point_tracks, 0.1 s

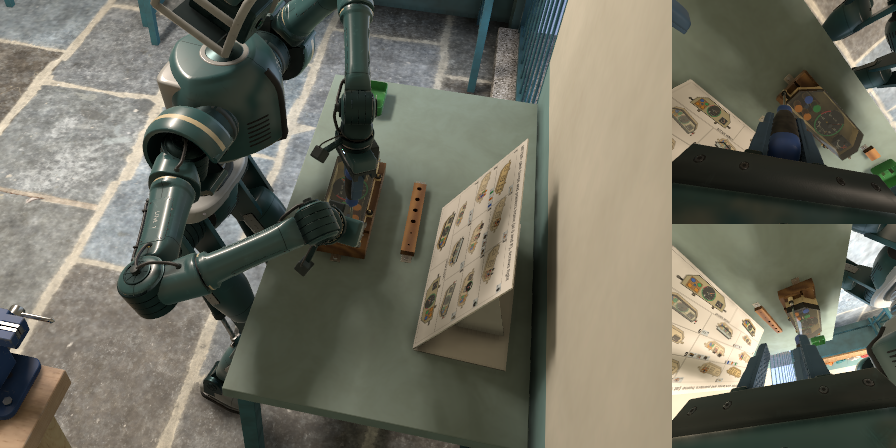R 14 8 1357, 22 5 98, -93 -29 22, 42. L 35 -75 1466, -3 67 74, -34 -70 63, 29. Base. Camera 1256, 3 -68 -74
0: (328.2, 224.5, 1.240)
1: (357.6, 232.0, 1.350)
2: (327.3, 222.5, 1.364)
10: (354.7, 142.9, 1.378)
11: (347.8, 179.0, 1.481)
12: (356.2, 194.7, 1.451)
base: (0.000, 0.000, 0.000)

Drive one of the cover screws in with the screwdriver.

0: (328.2, 224.6, 1.240)
1: (357.6, 232.1, 1.350)
2: (327.3, 222.6, 1.364)
10: (354.8, 142.7, 1.378)
11: (350.0, 183.5, 1.472)
12: (354.2, 189.7, 1.460)
